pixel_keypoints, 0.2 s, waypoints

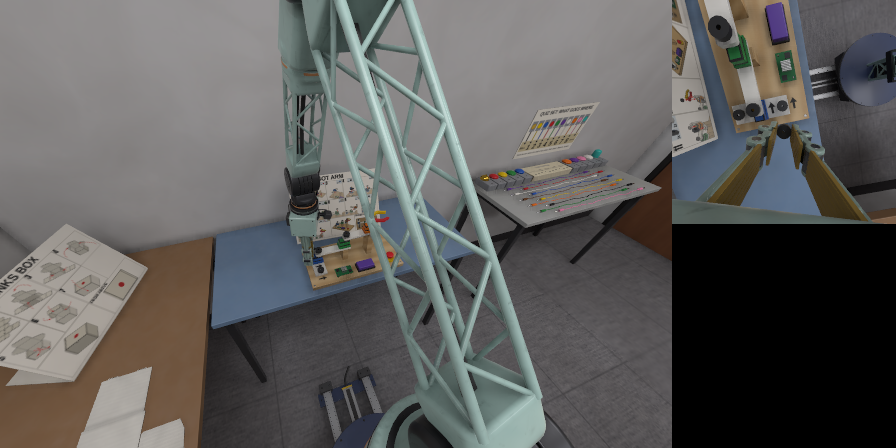R -103 125 917, -2 75 66, -3 66 -75, 26. Base. Camera 826, 0 -75 -66

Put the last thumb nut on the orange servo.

R490491504490524493491528516 B500500500
